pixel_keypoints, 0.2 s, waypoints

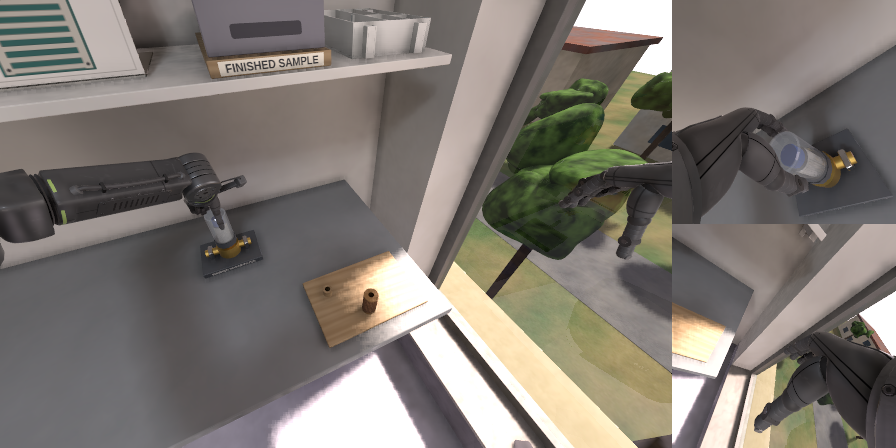R 360 0 359, 0 72 69, -6 -69 72, 81, tips 13 -10 103, 18 89 104, 3 90 105, -11 90 102, -24 88 86. L -308 -16 662, 1 73 69, 62 53 -58, 60, tips 13 -3 105, 20 -76 105, 5 -75 105, -8 -34 55, -18 -33 50. Base. Camera 1412, 0 -72 -69

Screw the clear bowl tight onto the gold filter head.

R832378500786540500730465500 L364430497392494520369483478t500498500i500503500m500504500r500500500l500500499 B500500500
